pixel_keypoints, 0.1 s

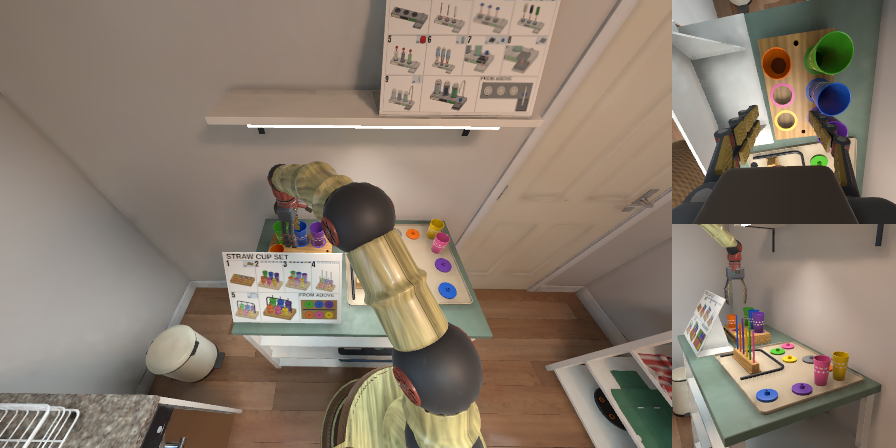R -167 44 889, -1 67 75, 13 -74 66, 80. Base. Camera 915, 0 -67 -75

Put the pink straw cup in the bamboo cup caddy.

R469479496468526496475498496 B500500500
